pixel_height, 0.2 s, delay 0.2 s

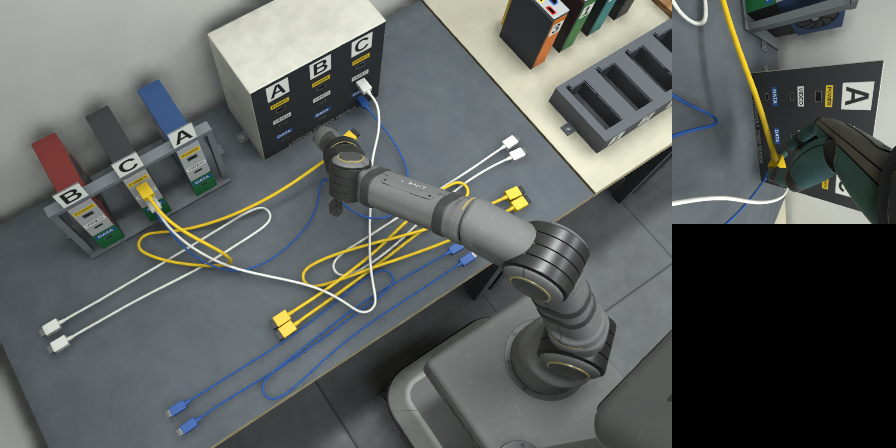R 12 1016 582, 42 79 45, -73 -1 68, 6, tips 12 27 104, 13 54 105, 5 37 53. Base. Camera 1127, 0 92 38, 100 0 0

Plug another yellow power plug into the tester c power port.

R348123160497460502494t504528487i505472487m500500500
